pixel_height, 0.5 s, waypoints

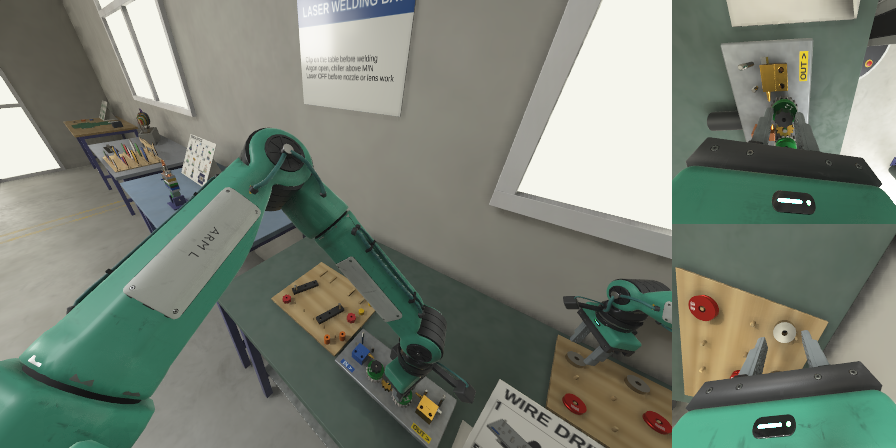R 648 625 350, -1 100 0, 22 0 98, 51. L 150 599 247, 0 100 -1, -83 -1 -56, 31. Base. Camera 689, 0 55 84, 100 0 0

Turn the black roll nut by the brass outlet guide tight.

R583348065 L403388090500500500482 B500500500
